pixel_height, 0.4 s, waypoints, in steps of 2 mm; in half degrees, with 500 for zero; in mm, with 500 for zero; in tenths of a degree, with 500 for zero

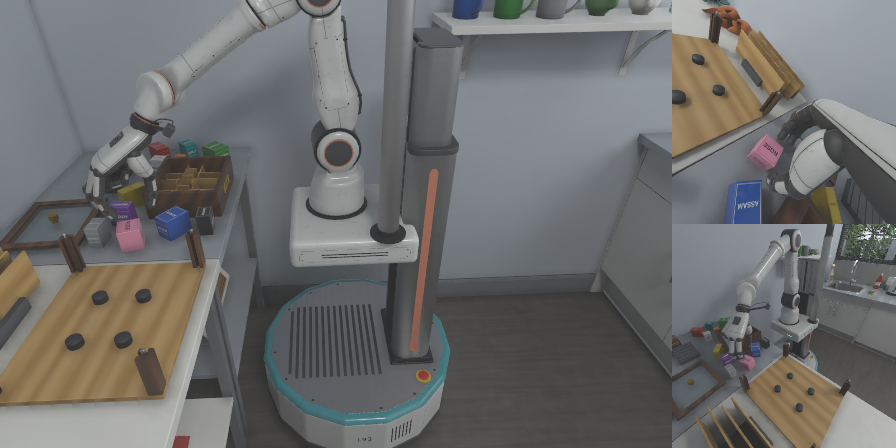R -509 560 930, 0 100 0, -88 0 -47, 65, tips 21 23 177, 34 110 178, 9 110 178, -14 57 94, -30 56 84. Base. Camera 1441, -1 55 83, 100 1 0

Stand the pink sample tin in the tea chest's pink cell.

R125216431500516501499t500500500i500499500r500500499l500500500 B500500500
